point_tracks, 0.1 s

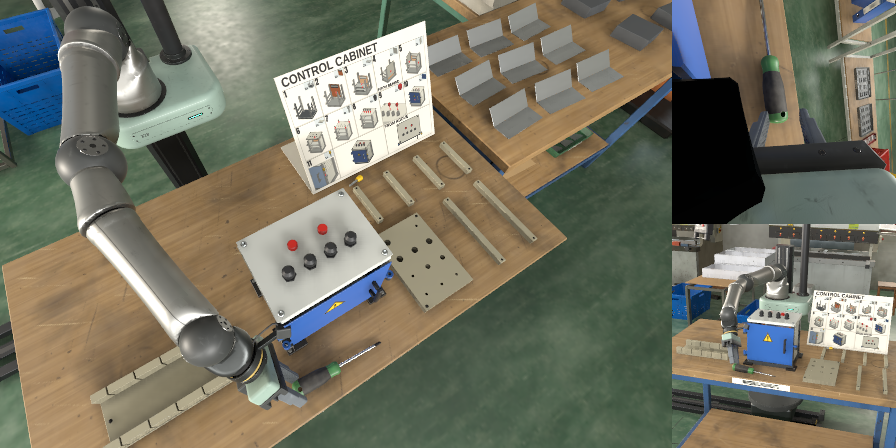R -78 314 634, 53 62 58, 39 43 -81, 43. Base. Camera 750, 2 -47 -88
0: (251.9, 363.8, 0.564)
1: (289.6, 374.0, 0.659)
2: (299.3, 401.6, 0.608)
base: (0.000, 0.000, 0.000)

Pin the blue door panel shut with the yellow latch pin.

0: (237.4, 363.6, 0.548)
1: (278.4, 374.2, 0.643)
2: (287.2, 402.6, 0.592)
